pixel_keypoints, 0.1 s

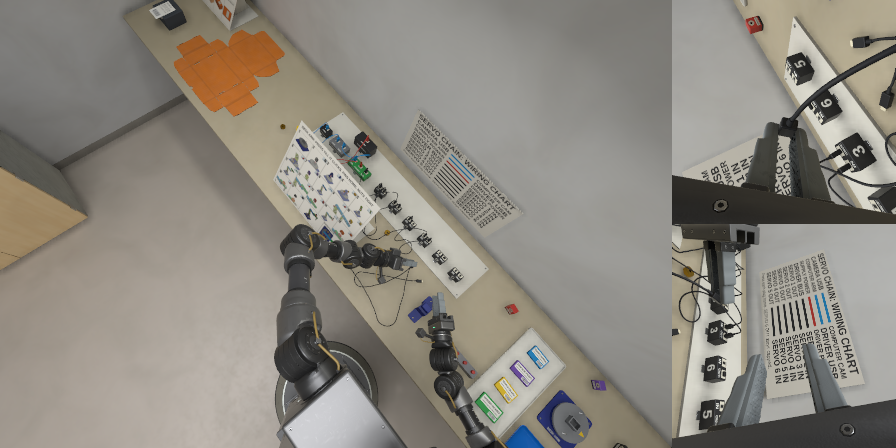R 365 264 1246, 4 -89 46, 15 -45 -88, 34. L 305 156 1387, 90 17 41, -36 -23 90, 12. Base. Camera 2284, 6 -32 -94

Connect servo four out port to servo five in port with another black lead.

R602656504597608499602603507 L551553491576556484579557491 B500500500
